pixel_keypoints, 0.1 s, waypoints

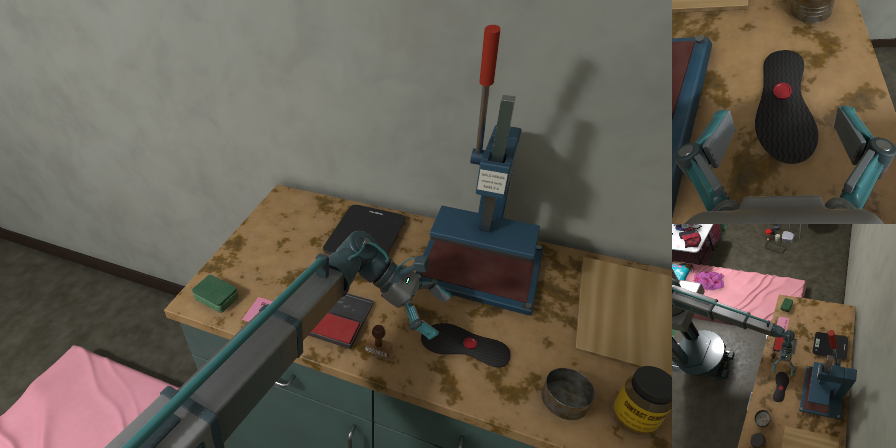R 223 196 1045, 80 60 6, -40 59 -70, 96. Base. Camera 889, -5 -78 -63

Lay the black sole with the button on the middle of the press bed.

R560597509610618510598678510 B500500500
